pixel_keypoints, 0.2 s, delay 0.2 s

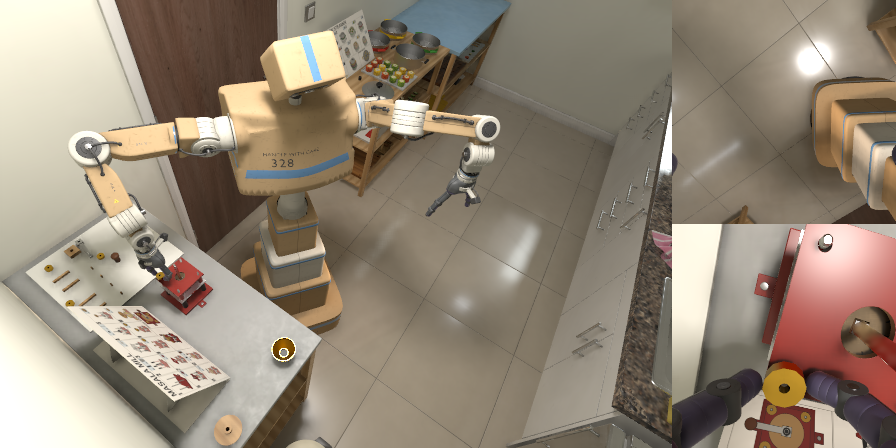R -591 171 1256, -11 60 79, 92 36 -14, 26, tips 0 -21 146, 0 21 147. L 370 -52 1225, -10 60 79, -93 22 -29, 126, tips 0 75 146, 0 -74 147. Base. Camera 1305, 10 -60 -79

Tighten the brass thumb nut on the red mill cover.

R314546500316580489333569511t500499501i500500500 L625437500
